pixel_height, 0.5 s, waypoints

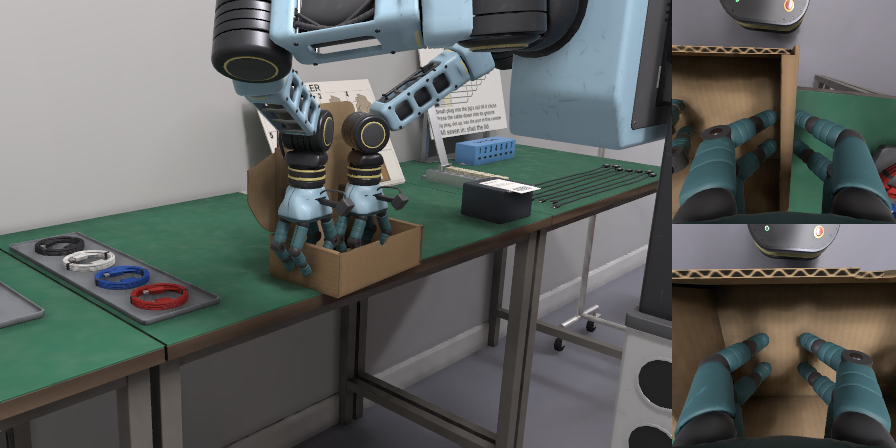R 59 408 1239, 1 100 -1, -65 0 -76, 30, tips 19 -23 131, 19 23 131, -19 23 131, -19 -22 131. L -40 389 1125, 0 100 0, -63 0 -77, 13, tips 18 15 128, 19 -15 128, -19 -15 129, -19 14 129. Base. Camera 426, 1 27 96, 100 -3 0

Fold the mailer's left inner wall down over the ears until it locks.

R361260007498500498501t500500500i500500501m500513503r500497502 L302249063502500499529t500515502i500485503m500487502r500516502 B500500500
